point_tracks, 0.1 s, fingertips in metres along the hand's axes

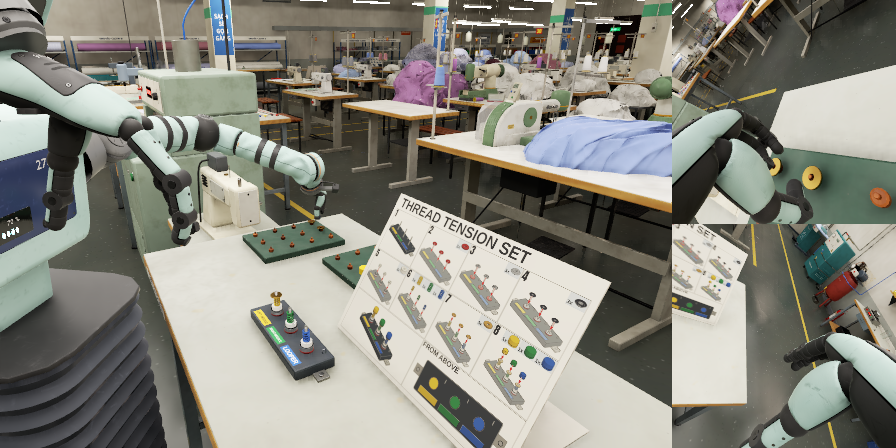R -152 -3 314, 1 93 37, 99 5 -14, 81, tips 13 -10 103, 18 89 104, 3 90 105. L -47 -21 1344, 1 92 39, -16 38 -91, 20, tips 14 -17 91, 14 -62 92, 5 -37 62. Base. Camera 1336, -1 -93 -37
0: (80.2, 33.6, 0.270)
1: (53.2, 216.2, 0.321)
2: (185.2, 222.6, 0.307)
3 thumb: (0.013, -0.010, 0.103)
4 index: (0.018, 0.089, 0.104)
5 middle: (0.003, 0.090, 0.105)
10: (318.7, 177.4, 1.298)
11: (318.2, 218.3, 1.326)
12: (320.7, 213.5, 1.362)
13 thumb: (0.014, -0.017, 0.091)
14 index: (0.014, -0.062, 0.092)
15 middle: (0.005, -0.037, 0.062)
base: (0.000, 0.000, 0.000)

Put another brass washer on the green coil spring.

0: (79.5, 33.6, 0.270)
1: (52.8, 216.3, 0.321)
2: (184.8, 222.7, 0.307)
10: (318.8, 180.3, 1.300)
11: (318.5, 221.0, 1.329)
12: (321.1, 216.0, 1.365)
13 thumb: (0.013, -0.016, 0.091)
